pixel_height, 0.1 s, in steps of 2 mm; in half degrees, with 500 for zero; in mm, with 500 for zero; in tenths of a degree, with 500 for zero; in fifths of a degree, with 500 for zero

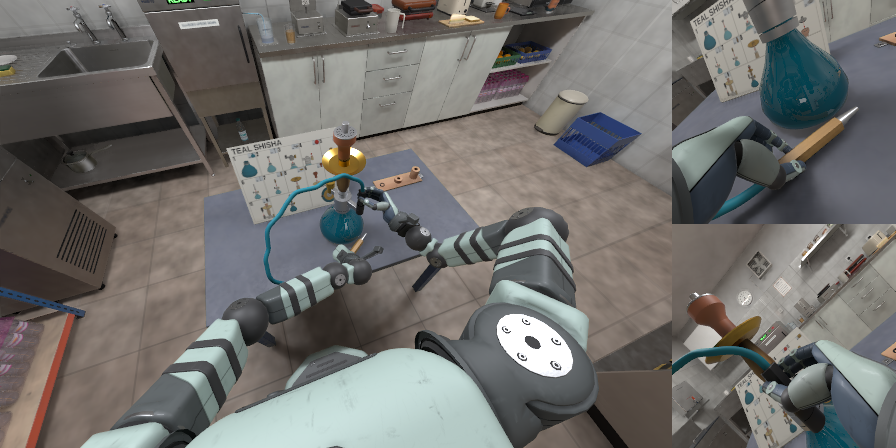R 75 496 447, -98 -16 12, 13 -6 99, 14, tips 19 26 103, 19 54 105, 4 51 105, -10 51 101. L 45 720 368, 28 91 30, 74 0 -67, 8, tips 17 -24 104, 13 -50 105, 6 -38 53, -8 -36 47. Base. Head -19 55. Camera 1459, 0 82 57, 100 0 0

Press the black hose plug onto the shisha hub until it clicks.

R361198477497500498487t499537478i497476489m500486494r500496498 L348254369500500500492t500464482i507532480m500500500r500500500 B500500500
